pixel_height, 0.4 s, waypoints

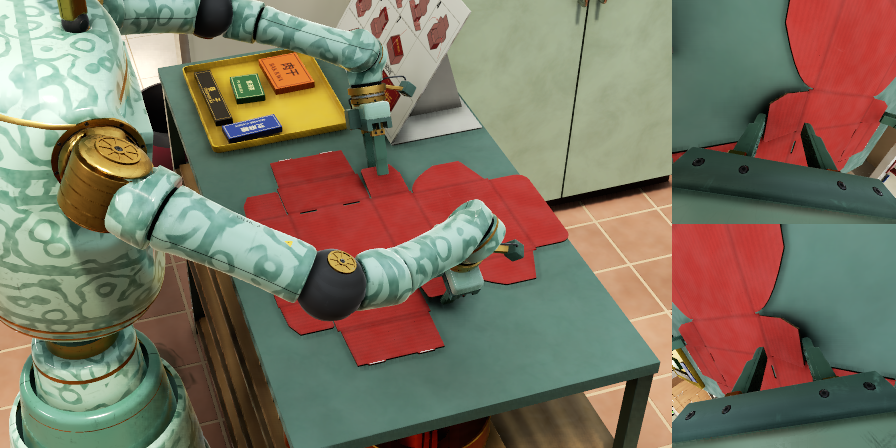R 152 1197 1342, -15 87 46, 28 48 -83, 50. L 57 1196 1660, 13 87 -47, 24 -49 -84, 50. Base. Camera 1228, -1 63 78, 100 2 0

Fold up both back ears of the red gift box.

R433247072496501498494 L382158073504500501494 B500500500
